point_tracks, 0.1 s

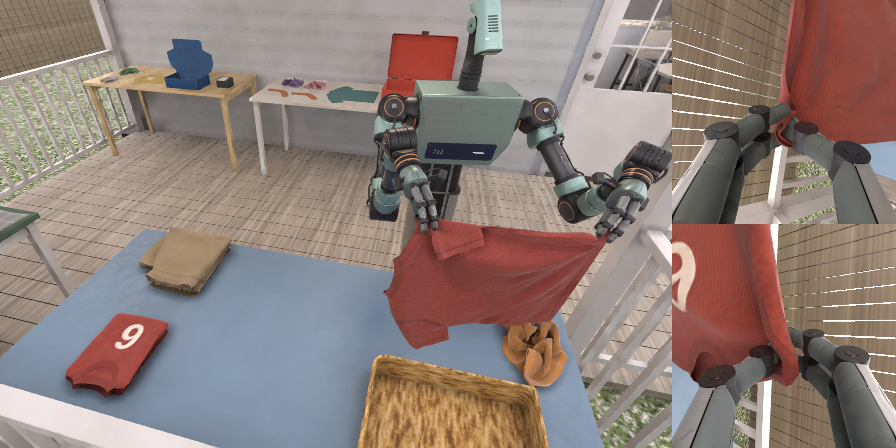R 205 4 806, 19 90 -40, -2 -40 -92, 0, tips 0 -6 146, 12 6 147, -12 5 147. L 591 22 789, -61 74 -26, 2 35 94, 0, tips 0 5 145, 12 -2 147, -12 -1 146. Base. Camera 1761, 1 -81 -59
0: (411.7, 179.4, 0.853)
1: (425.6, 226.6, 0.815)
2: (427.5, 223.1, 0.797)
3: (0.000, -0.006, 0.146)
4: (0.012, 0.006, 0.147)
5: (-0.012, 0.005, 0.147)
10: (626.6, 193.4, 0.821)
11: (601.5, 234.5, 0.799)
12: (607.7, 231.5, 0.780)
13: (0.000, 0.005, 0.145)
14: (0.012, -0.002, 0.147)
15: (-0.012, -0.001, 0.146)
base: (0.000, 0.000, 0.000)

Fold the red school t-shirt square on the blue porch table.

0: (411.5, 179.4, 0.854)
1: (425.4, 226.6, 0.815)
2: (427.3, 223.1, 0.797)
3: (0.000, 0.028, 0.122)
4: (0.012, -0.021, 0.131)
5: (-0.012, -0.024, 0.130)
10: (625.9, 193.3, 0.821)
11: (601.0, 234.4, 0.799)
12: (607.1, 231.4, 0.780)
13: (0.000, -0.027, 0.122)
14: (0.012, 0.023, 0.131)
15: (-0.012, 0.024, 0.131)
base: (0.000, 0.000, 0.001)
